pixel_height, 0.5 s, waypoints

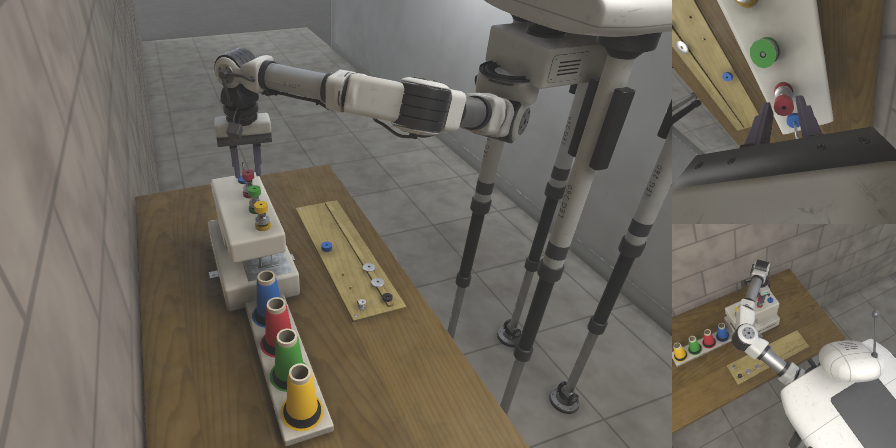R -191 531 942, -1 100 0, -97 -1 -23, 33. Base. Camera 775, 0 58 81, 100 0 0

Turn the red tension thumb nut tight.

R247170243501427500492 B500500500
